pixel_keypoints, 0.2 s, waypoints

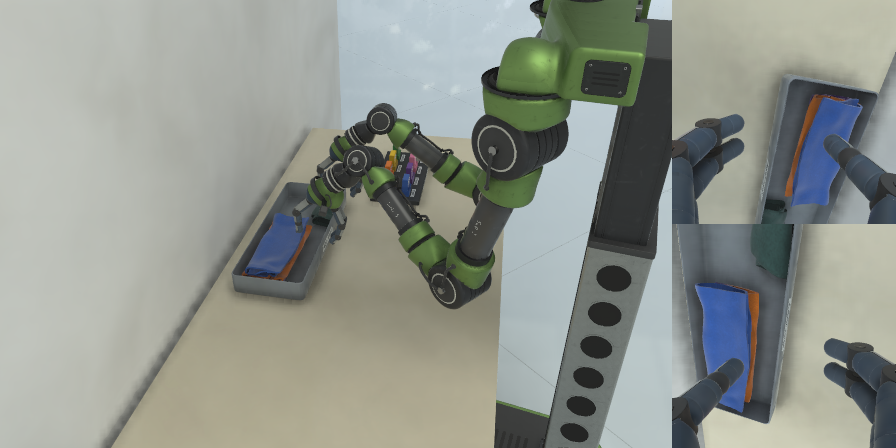R 6 -102 1752, -19 81 55, 98 17 10, 69, tips 0 -44 145, 12 43 146, -12 42 146. L -47 19 1575, -19 80 57, -97 -24 0, 69, tips 0 44 146, 12 -42 147, -12 -42 147. Base. Camera 1080, -4 -83 -55

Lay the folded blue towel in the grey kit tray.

R523381490499435491528442490t500500500i500500500m500501500 L503446485474500485512513486t500500500i500500500 B500499500
